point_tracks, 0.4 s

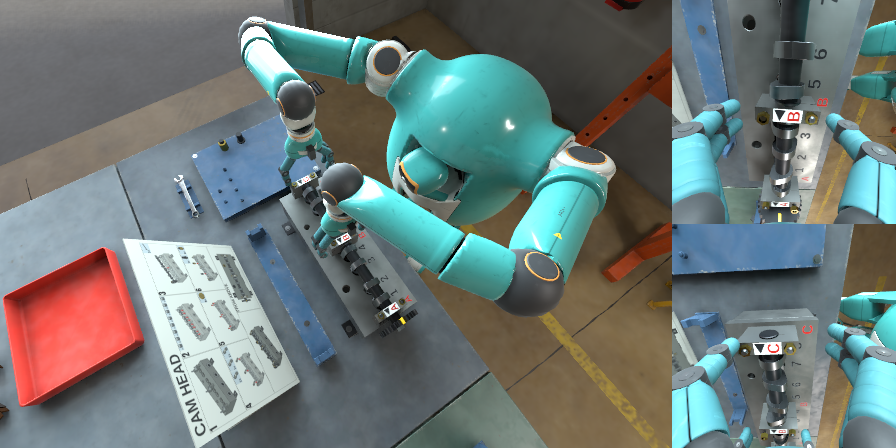R -74 -138 791, 1 41 91, 85 -49 21, 98, tips 0 -59 145, 12 55 147, -12 55 146. L 14 32 714, 2 41 91, 85 -49 21, 95, tips 0 56 145, 12 -56 147, -12 -55 147. Base. Camera 822, -1 -41 -91
0: (301.9, 139.5, 0.682)
1: (287.0, 180.4, 0.779)
2: (326.0, 160.1, 0.804)
3: (0.000, -0.059, 0.145)
4: (0.012, 0.055, 0.147)
5: (-0.012, 0.055, 0.146)
10: (341.0, 214.4, 0.605)
11: (361.1, 224.7, 0.726)
12: (320.1, 249.2, 0.702)
13: (0.000, 0.056, 0.145)
14: (0.012, -0.056, 0.147)
15: (-0.012, -0.055, 0.147)
base: (0.000, 0.000, 0.000)

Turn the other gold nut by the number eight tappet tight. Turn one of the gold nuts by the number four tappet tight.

0: (298.5, 146.0, 0.676)
1: (284.7, 186.0, 0.773)
2: (323.1, 165.9, 0.797)
3: (0.000, -0.056, 0.146)
4: (0.012, 0.056, 0.147)
5: (-0.012, 0.056, 0.146)
10: (340.9, 214.2, 0.605)
11: (361.0, 224.7, 0.726)
12: (320.0, 249.1, 0.702)
13: (0.000, 0.057, 0.146)
15: (-0.012, -0.056, 0.147)
